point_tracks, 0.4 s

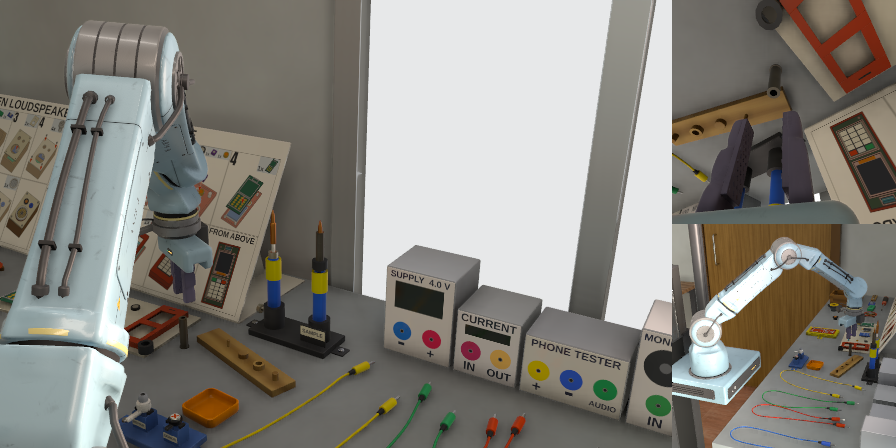R -233 93 1088, -2 94 35, -56 -30 77, 26. Camera 568, 2 -94 -35
0: (174.7, 209.8, 1.046)
1: (185.7, 290.8, 1.071)
2: (173.7, 279.8, 1.106)

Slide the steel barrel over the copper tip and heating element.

0: (172.0, 222.3, 1.051)
1: (183.0, 302.7, 1.076)
2: (171.1, 291.3, 1.111)
